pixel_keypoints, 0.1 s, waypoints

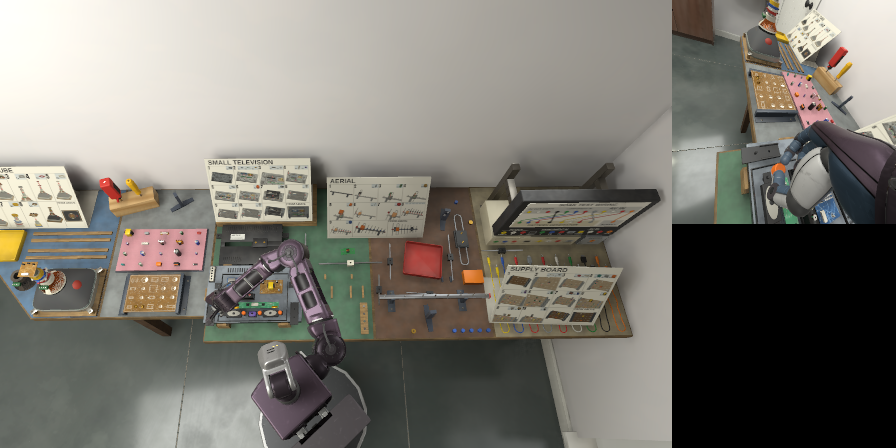R -429 315 1531, 1 65 76, -73 -52 45, 3, tips 16 26 91, 16 48 92, 6 37 57, -8 35 50, -18 34 46. Base. Camera 2472, 1 -43 -90

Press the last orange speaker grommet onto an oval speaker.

R378602536385629536383626532t500504499i500497499m500500499r500500499l500500500 B500500500
